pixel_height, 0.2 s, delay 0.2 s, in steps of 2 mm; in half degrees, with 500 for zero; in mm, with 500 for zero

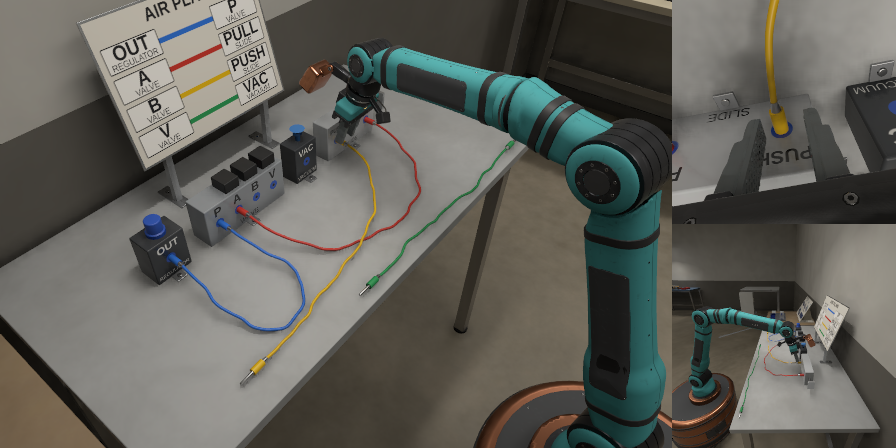R 18 755 1110, -24 95 18, -61 0 -79, 33. Camera 1697, 0 69 72, 100 1 0

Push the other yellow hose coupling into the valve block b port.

R337151481500470500500
